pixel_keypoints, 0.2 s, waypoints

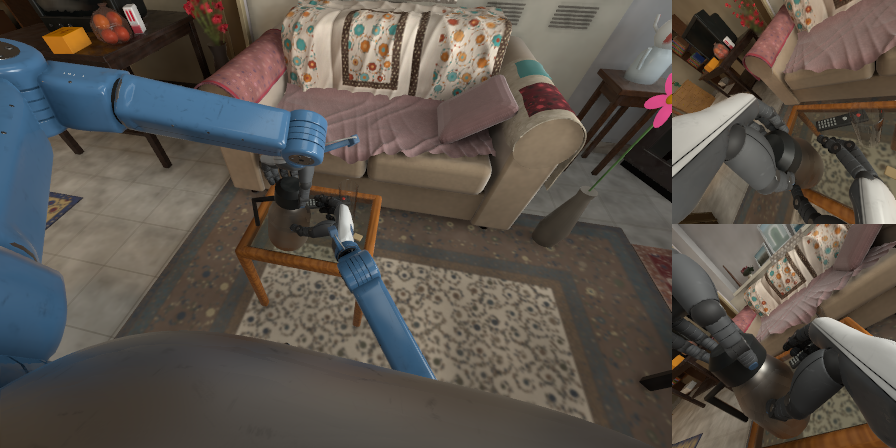R -88 -29 827, -82 -18 55, 52 -64 56, 107, tips 17 9 176, 29 139 179, 6 136 178, -17 135 173, -39 133 153. L -105 -99 771, -2 62 78, 49 69 -54, 79, tips 7 -19 175, 31 -115 178, 8 -125 177, -19 -123 172, -39 -115 155. Camera 763, 0 -65 -76

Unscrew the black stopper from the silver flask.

R503495502459503505481467499t504504501i500500500m500500500r500500500l499504498 L458393497469459502456432492t515471496i499517498m498518499r501505500l500500500
